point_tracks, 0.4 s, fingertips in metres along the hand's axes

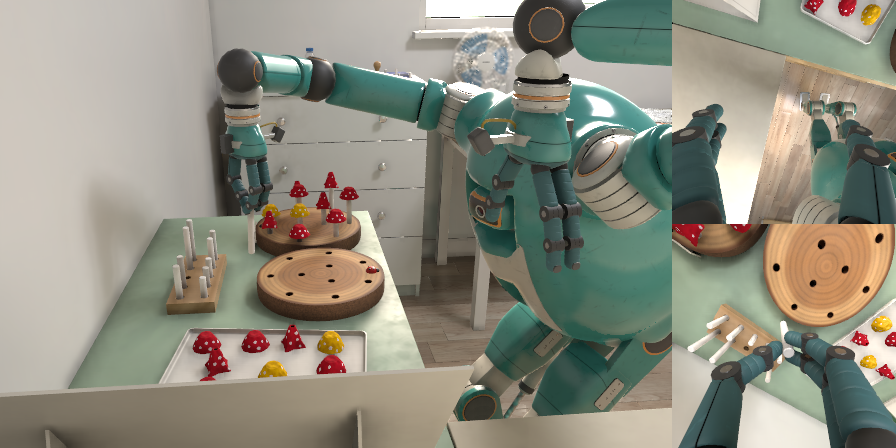R -158 -37 1043, 1 93 37, 71 26 -66, 0, tips 0 -9 145, 12 9 147, -12 8 147. L 225 9 683, 1 93 37, -27 -35 90, 126, tips 0 75 145, 12 -74 147, -12 -74 147. Base. Camera 528, -1 -93 -37
0: (243.4, 137.4, 0.998)
1: (244.5, 201.1, 1.050)
2: (251.3, 203.7, 1.036)
3 thumb: (0.000, -0.009, 0.145)
4 index: (0.012, 0.009, 0.147)
5 middle: (-0.012, 0.008, 0.147)
10: (535.7, 131.2, 0.639)
11: (492.4, 210.4, 0.748)
12: (562.1, 255.7, 0.617)
13 thumb: (0.000, 0.075, 0.145)
14 index: (0.012, -0.074, 0.147)
15 middle: (-0.012, -0.074, 0.147)
base: (0.000, 0.000, 0.000)

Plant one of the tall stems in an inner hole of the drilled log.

0: (306.4, 150.6, 0.990)
1: (304.3, 214.1, 1.042)
2: (311.8, 216.9, 1.029)
3 thumb: (0.000, -0.005, 0.144)
4 index: (0.012, 0.005, 0.146)
5 middle: (-0.012, 0.005, 0.146)
10: (535.5, 131.6, 0.639)
11: (492.4, 210.8, 0.749)
12: (562.1, 256.1, 0.617)
